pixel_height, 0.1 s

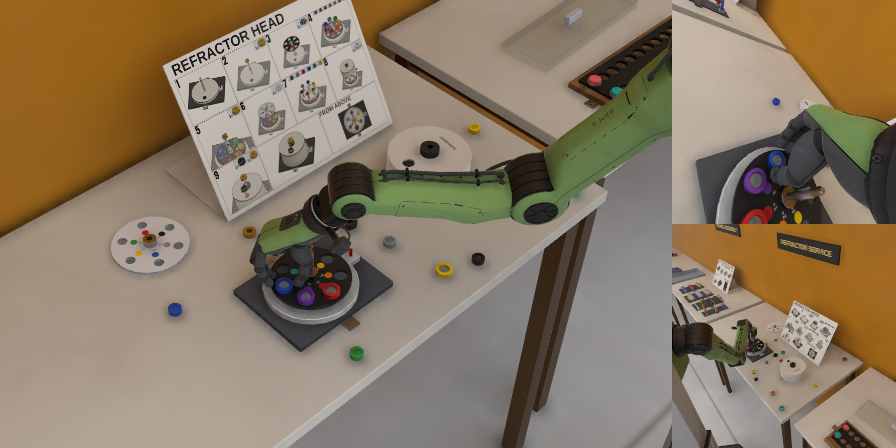R -73 1224 1121, 0 100 0, -99 0 15, 31, tips 15 22 124, 24 68 126, 6 68 125, -10 42 56. Base. Camera 1286, 1 70 71, 100 -1 0

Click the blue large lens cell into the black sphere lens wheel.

R282276065500500500501t500501500i500501500m500501500r500499506 B500500500
